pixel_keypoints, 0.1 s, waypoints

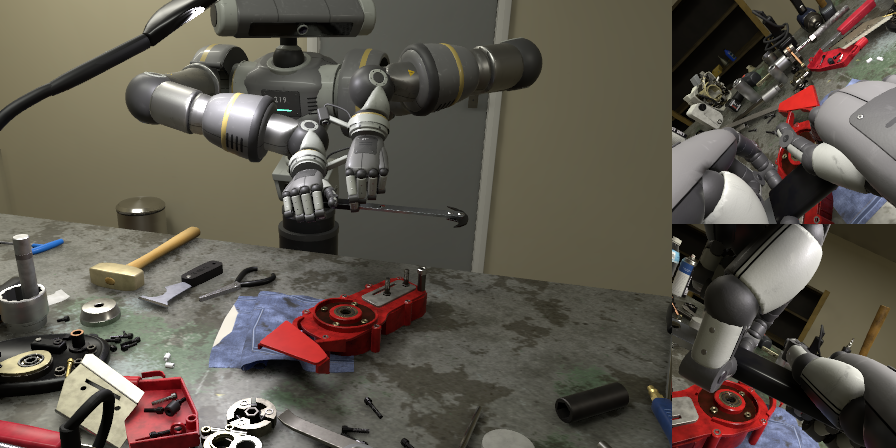R -22 14 931, 19 97 -13, -19 -9 -98, 0, tips 45 84 65, 18 40 61, 4 39 56, -10 39 51, -25 39 54. L 32 -22 931, -1 94 33, 11 -33 94, 12, tips 13 -23 90, 14 -57 91, 5 -38 52, -9 -36 47, -18 -35 42. Camera 445, 1 -94 -34

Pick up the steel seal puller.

R471401500486511500484510500t500500500i500500497m500500496r500501497l500500498 L521365500520473503518485498t500501501i500500501m500500500r501501501l501501501
